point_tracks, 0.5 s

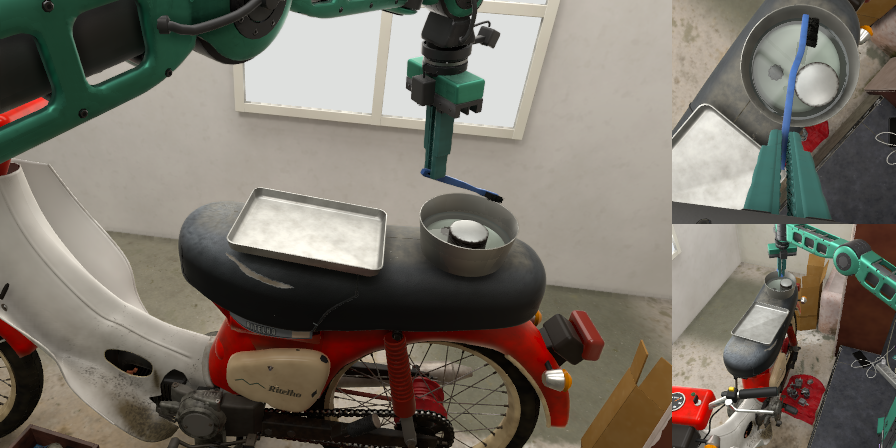R 162 -91 805, 4 80 60, 42 53 -74, 6. Camera 1106, 6 -85 -53
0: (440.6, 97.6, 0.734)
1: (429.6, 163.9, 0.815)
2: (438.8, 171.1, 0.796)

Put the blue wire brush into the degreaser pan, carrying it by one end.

0: (439.5, 105.3, 0.741)
1: (429.7, 171.0, 0.820)
2: (436.6, 176.6, 0.805)
